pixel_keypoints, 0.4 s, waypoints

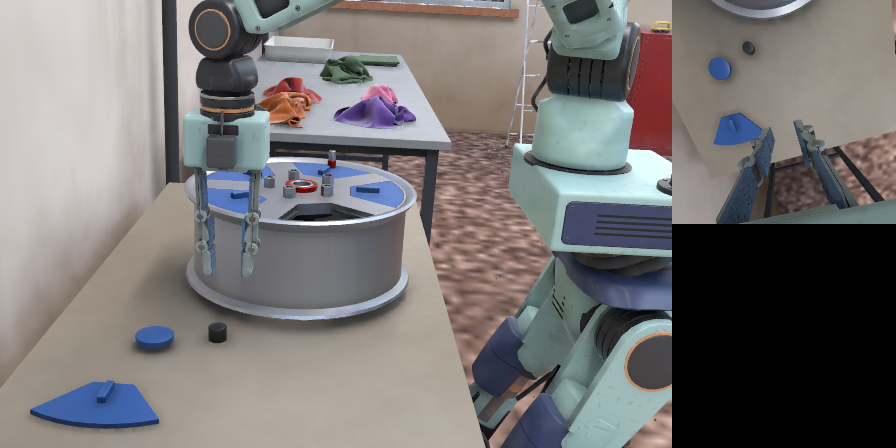R -136 41 945, -4 94 33, 100 5 -2, 34. Base. Camera 567, 5 -94 -33

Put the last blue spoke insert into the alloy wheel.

R295500524278628524318632523
